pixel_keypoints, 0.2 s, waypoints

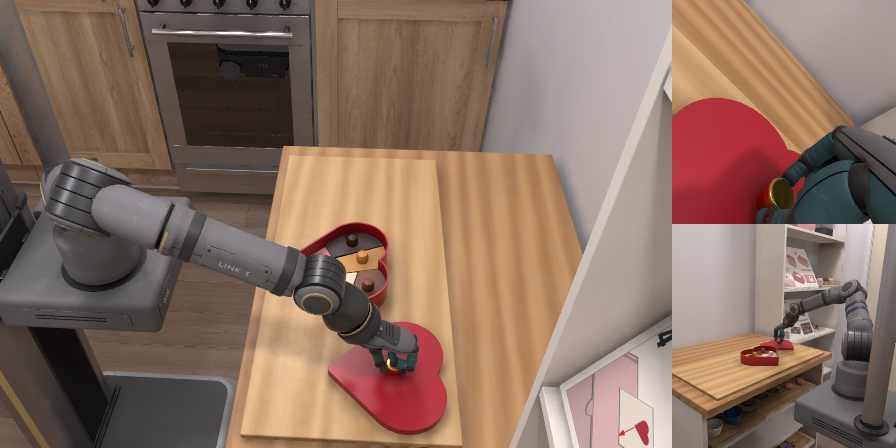R 86 217 963, 0 73 69, 99 9 -9, 6, tips 13 27 104, 13 54 105, 5 36 60. Base. Camera 860, 0 -73 -69

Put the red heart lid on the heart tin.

R562623483550698484563700485t501509498i501490497m500500497 B500500500
